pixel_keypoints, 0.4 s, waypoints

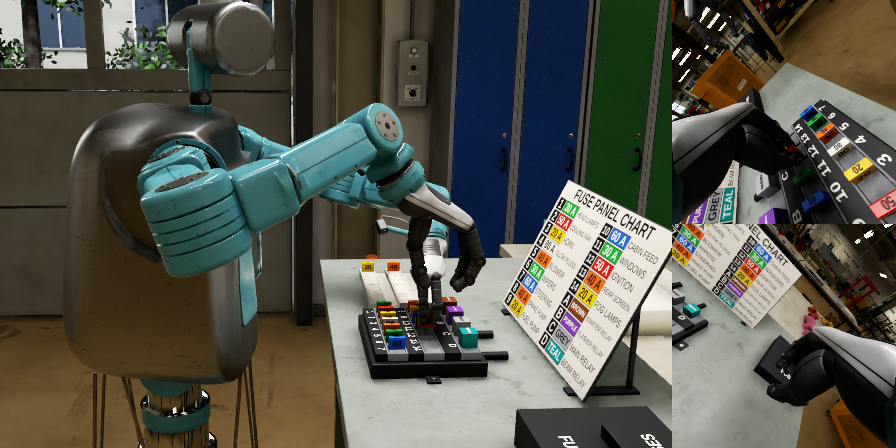R 141 75 1015, -1 97 24, 100 -1 7, 27, tips 15 26 124, 21 68 126, 4 68 125. L 160 163 1345, 0 99 16, -6 -16 99, 4, tips 15 -37 124, 22 -56 126, 3 -56 125. Base. Camera 559, 1 -97 -24

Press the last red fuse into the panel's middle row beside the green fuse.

R607451500t500500500i500500500m500500500 L589539501587635499588639503t502477490i498515494m501509496 B500500500
